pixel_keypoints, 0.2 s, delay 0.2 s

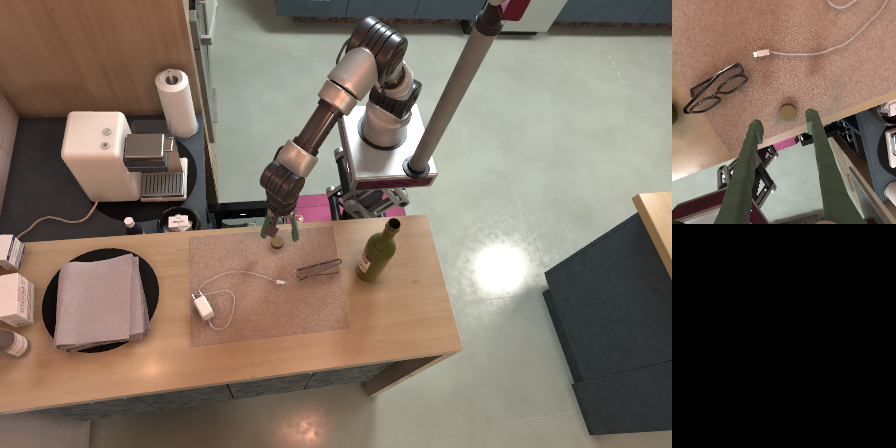R -148 27 1206, -13 45 88, -99 -10 -9, 66. Camera 2219, 14 -45 -88

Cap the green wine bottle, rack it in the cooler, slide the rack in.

R445481503459516503426512502
